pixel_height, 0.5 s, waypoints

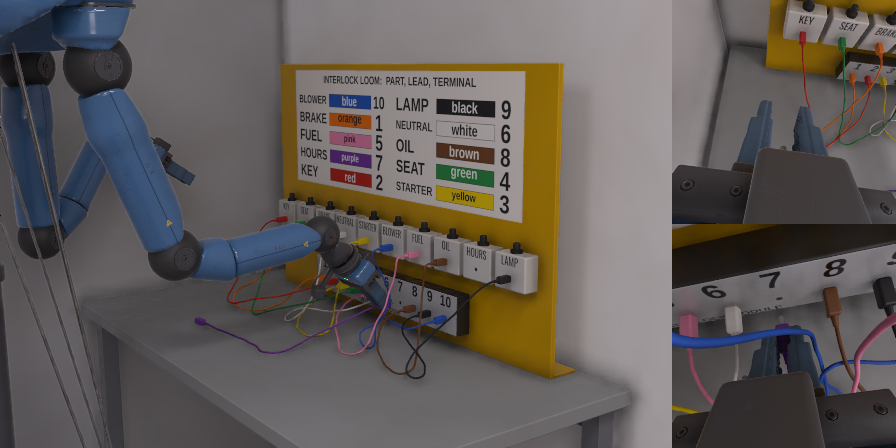R 89 517 1875, 56 74 38, 56 1 -83, 13. L -375 286 2204, 72 58 39, 48 0 -88, 24. Base. Camera 596, 0 18 98, 100 2 0

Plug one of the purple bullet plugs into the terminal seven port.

R383300076500499499487 L185176310 B501500500
